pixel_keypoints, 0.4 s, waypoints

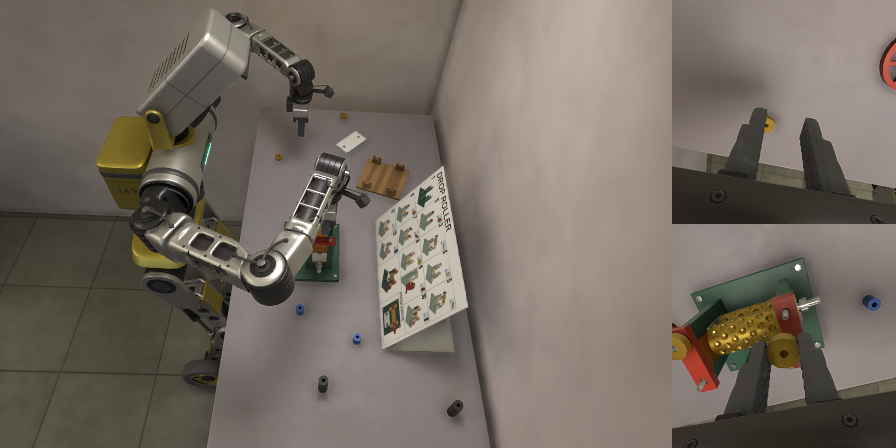R -25 3 1181, -6 59 80, -7 80 -60, 24. L -110 -304 1478, -6 59 80, 0 81 -59, 29. Base. Camera 1166, 6 -59 -80

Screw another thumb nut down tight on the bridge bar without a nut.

R497465511494504504494513516 L465311500 B500500500
